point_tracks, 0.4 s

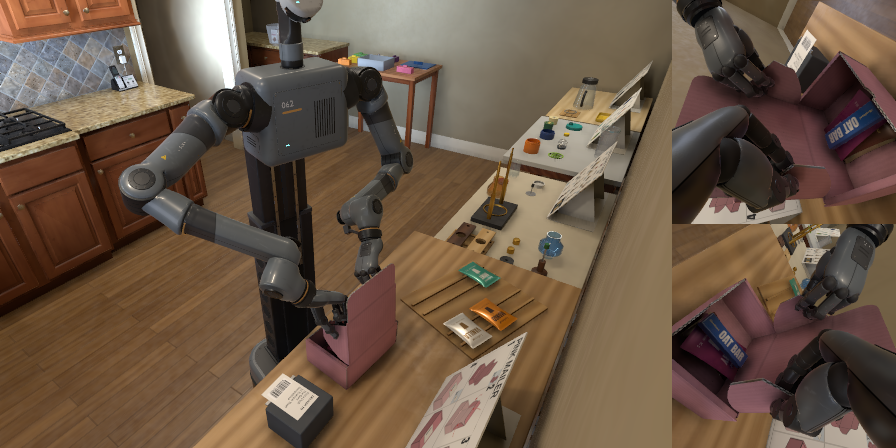R 5 260 1054, 33 92 20, 73 -38 57, 0, tips 17 37 123, 24 50 123, 6 54 123, -13 42 57. L 111 179 1174, 43 85 29, 43 -48 76, 0, tips 17 -36 123, 24 -49 124, 6 -52 123, -13 -42 57. Base. Camera 971, -2 -84 -54
0: (320.4, 285.7, 1.030)
1: (334.1, 331.9, 1.048)
2: (340.0, 327.6, 1.059)
3: (0.017, 0.037, 0.123)
4: (0.024, 0.050, 0.123)
5: (0.006, 0.054, 0.123)
6: (-0.013, 0.042, 0.057)
10: (357.5, 252.0, 1.139)
11: (377.2, 286.7, 1.182)
12: (374.5, 291.1, 1.167)
13: (0.017, -0.036, 0.123)
14: (0.024, -0.049, 0.124)
15: (0.006, -0.052, 0.123)
16: (-0.013, -0.042, 0.057)
base: (0.000, 0.000, 0.000)

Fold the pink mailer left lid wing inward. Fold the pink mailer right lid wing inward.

0: (306.9, 288.1, 1.082)
1: (327.7, 332.1, 1.076)
2: (333.7, 327.8, 1.086)
3: (0.019, 0.052, 0.118)
4: (0.023, 0.044, 0.120)
5: (0.006, 0.051, 0.121)
6: (-0.013, 0.043, 0.057)
10: (340.2, 258.3, 1.182)
11: (368.5, 289.6, 1.203)
12: (366.0, 293.7, 1.187)
13: (0.019, -0.051, 0.118)
14: (0.023, -0.039, 0.119)
15: (0.006, -0.051, 0.122)
16: (-0.013, -0.043, 0.057)
